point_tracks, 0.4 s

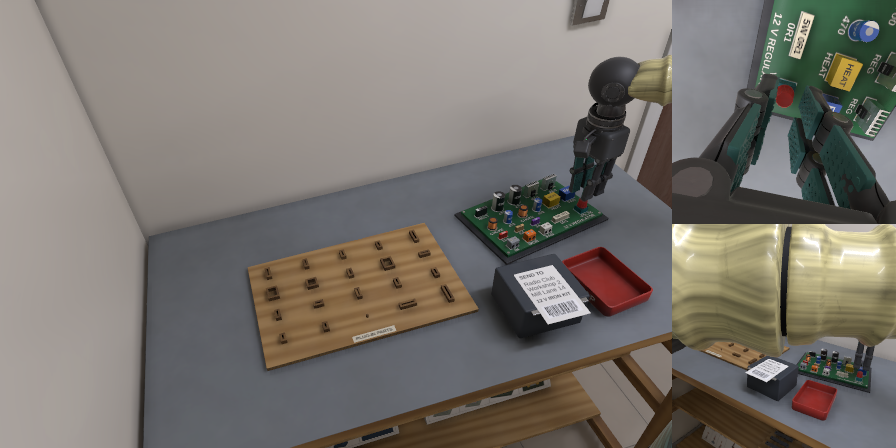R 523 -80 1060, 11 75 65, -41 -57 71, 21. Base. Camera 766, -9 -75 -65
0: (600.0, 134.7, 0.982)
1: (594.2, 189.6, 1.046)
2: (579.0, 179.5, 1.075)
base: (0.000, 0.000, 0.000)

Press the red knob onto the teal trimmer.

0: (622.3, 97.2, 0.892)
1: (621.2, 163.9, 0.944)
2: (590.6, 145.7, 0.997)
